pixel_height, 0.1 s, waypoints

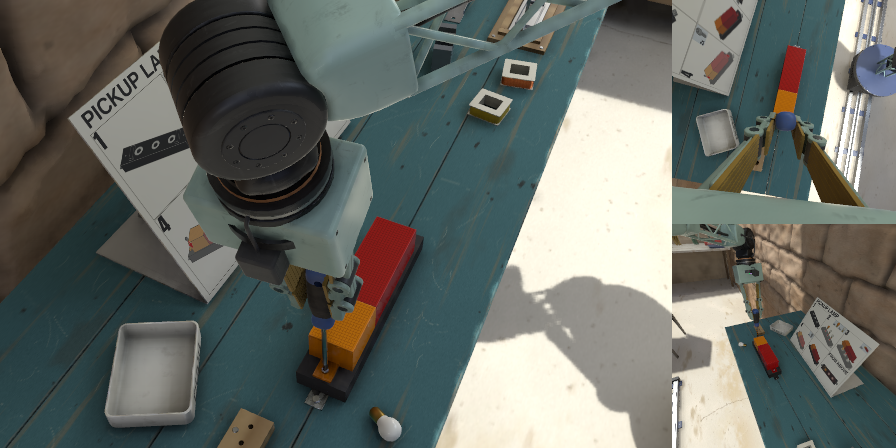R -16 598 442, 12 96 26, 94 -2 -35, 31. Camera 801, 0 75 67, 100 0 0

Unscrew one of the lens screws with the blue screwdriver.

R324285201473500512469
